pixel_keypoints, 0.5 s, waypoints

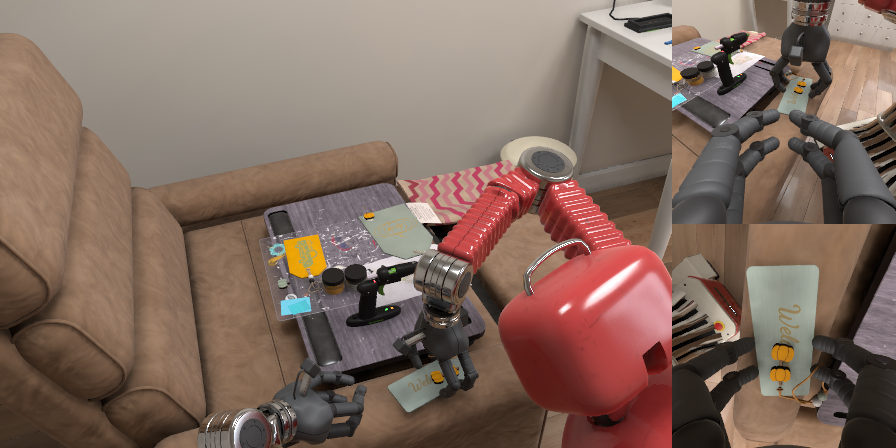R 184 270 1092, 7 80 60, -50 -49 71, 59, tips 18 -38 138, 18 38 138, -18 38 139, -18 -38 138. L 22 272 964, 64 -1 77, 71 39 -59, 9, tips 18 13 146, 18 -13 147, -18 -13 146, -18 13 146. Camera 990, -7 -79 -60

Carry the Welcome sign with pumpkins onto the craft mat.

R603658505616751503587704506t500500499i500499499m500499499r500501499 L461783500518761502507748499t500500500i500500500m500500500r500500500
